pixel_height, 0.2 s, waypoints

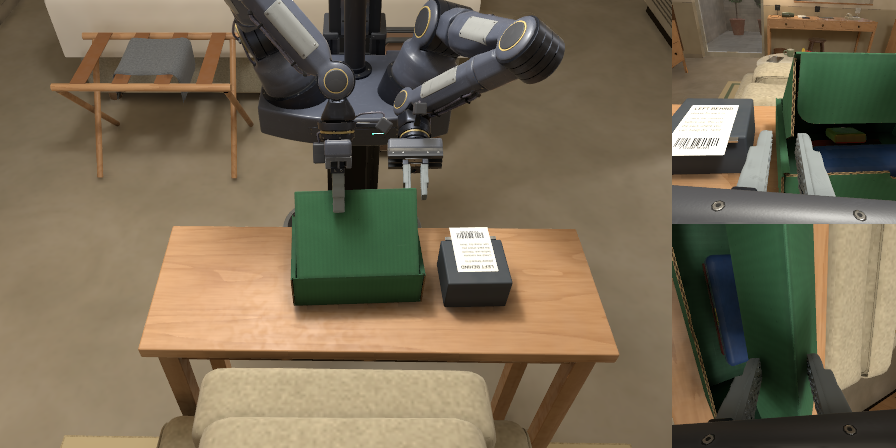R -4 792 806, 1 84 -54, 3 -54 -84, 39. L 151 829 873, -5 23 -97, -100 5 6, 20. Base. Camera 958, -1 72 69, 100 1 0

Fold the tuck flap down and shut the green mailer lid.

R338204149485500500499 L425192127496511486500 B500500500
